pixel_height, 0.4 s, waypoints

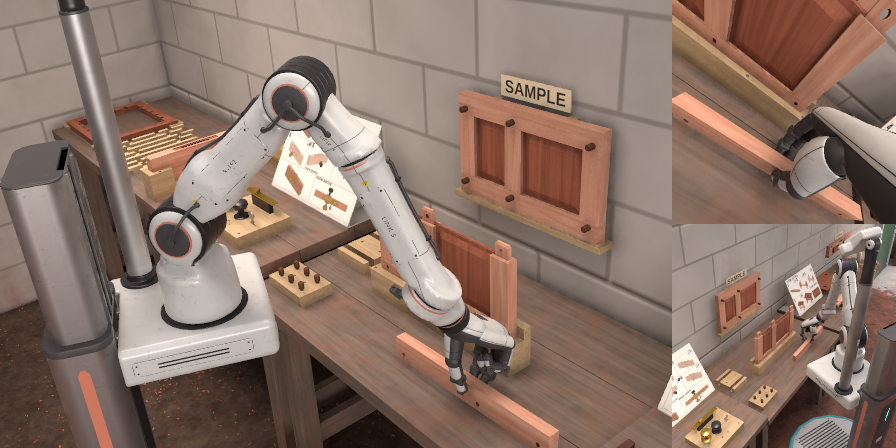R 167 998 1201, -8 99 -6, 81 11 58, 20, tips 21 45 177, 34 87 179, 9 87 178, -14 57 90, -30 56 81. Base. Camera 1044, -5 46 89, 99 10 0

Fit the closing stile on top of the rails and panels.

R469364085500496500485t503531489i497482494m499487494r500501493l500502495 B500500500
